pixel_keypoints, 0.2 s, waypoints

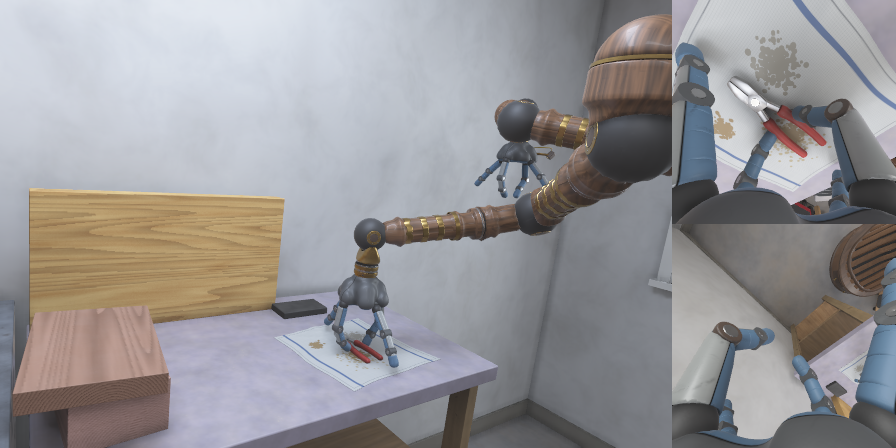R 612 -108 1582, -11 98 16, -82 0 -57, 45, tips 0 -32 179, 146 0 158, 0 32 179, -146 0 158. L 54 303 1156, -11 98 16, 81 0 59, 40, tips 0 30 178, 133 0 168, 0 -30 178, -137 0 164. Camera 1385, 11 -98 -16

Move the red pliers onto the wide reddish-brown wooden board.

R678401500679453502666452498t500499500i500500500m500500500r500500500 L525608500527672496512677504t500471483i497500502m500540473r508500505
